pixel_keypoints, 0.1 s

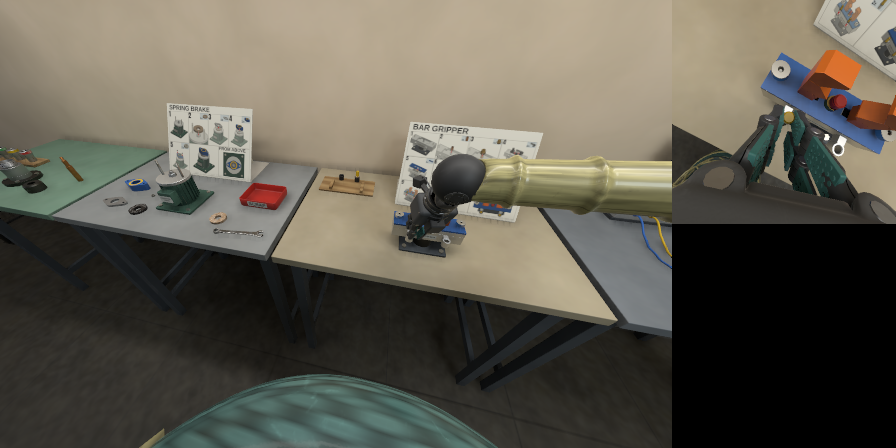R 215 13 606, 0 39 92, 100 -1 0, 12. Base. Camera 531, 0 -74 -67

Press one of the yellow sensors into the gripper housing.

R594477505574508504581507504 B500500500
